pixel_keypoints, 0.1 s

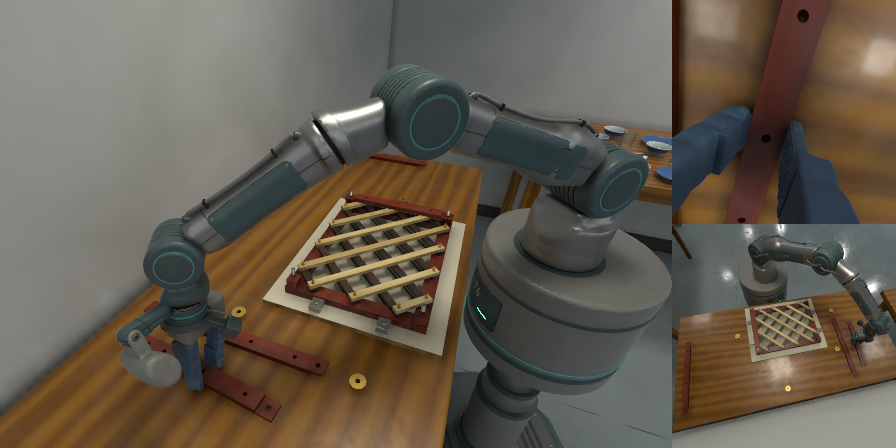R -233 258 619, -7 88 46, -44 39 -81, 29. Base. Camera 576, 2 -83 -56

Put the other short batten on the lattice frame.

R352644498369714491352739504
